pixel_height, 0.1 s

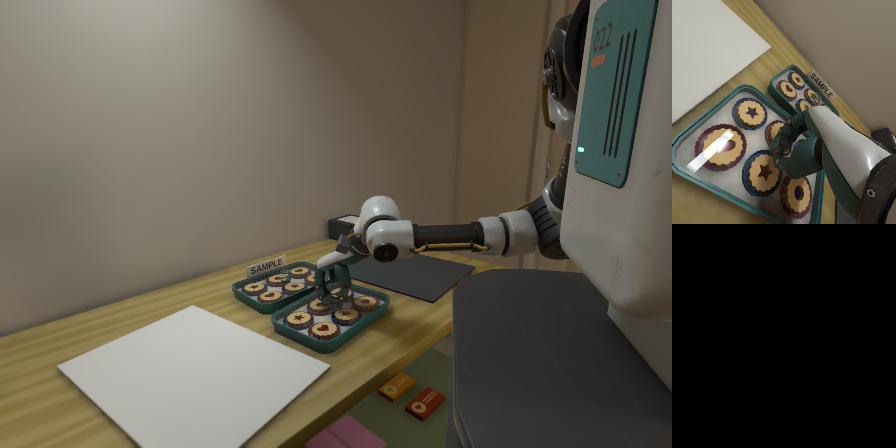R -17 367 733, -2 100 1, -82 -2 57, 15, tips 14 30 124, 25 61 126, 6 59 124, -10 43 56, -22 42 51. Base. Camera 411, -1 26 97, 100 3 0

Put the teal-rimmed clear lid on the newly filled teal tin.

R333299044499500499487t500499500i500501500m500501500r500500500l501500500 B500500500
